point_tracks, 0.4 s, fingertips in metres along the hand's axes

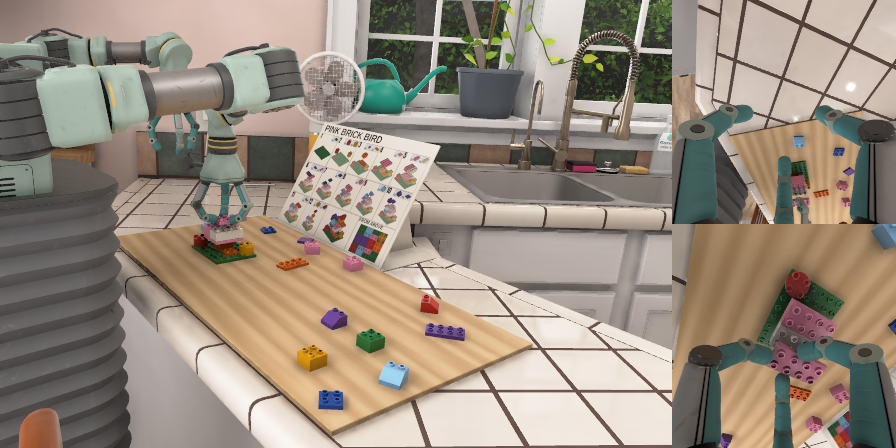R -241 -6 1220, -5 95 31, 81 -14 56, 31, tips 0 -22 131, 22 11 133, -22 10 132. L -416 -201 1481, -5 96 28, 58 -20 79, 80, tips 0 48 146, 42 -23 146, -42 -24 146. Base. Camera 442, 5 -96 -28
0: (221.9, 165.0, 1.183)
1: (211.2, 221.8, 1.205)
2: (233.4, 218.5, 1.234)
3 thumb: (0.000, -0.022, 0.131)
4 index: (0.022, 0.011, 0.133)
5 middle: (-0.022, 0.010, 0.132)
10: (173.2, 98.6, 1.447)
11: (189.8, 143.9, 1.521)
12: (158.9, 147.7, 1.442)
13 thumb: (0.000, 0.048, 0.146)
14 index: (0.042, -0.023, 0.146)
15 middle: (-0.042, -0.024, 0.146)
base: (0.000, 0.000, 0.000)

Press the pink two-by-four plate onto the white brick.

0: (217.8, 166.9, 1.191)
1: (210.5, 222.7, 1.217)
2: (226.0, 220.3, 1.238)
3 thumb: (0.000, -0.020, 0.130)
4 index: (0.009, 0.009, 0.126)
5 middle: (-0.009, 0.009, 0.126)
10: (173.5, 98.5, 1.447)
11: (190.1, 143.9, 1.520)
12: (159.1, 147.6, 1.441)
13 thumb: (0.000, 0.047, 0.146)
14 index: (0.042, -0.024, 0.146)
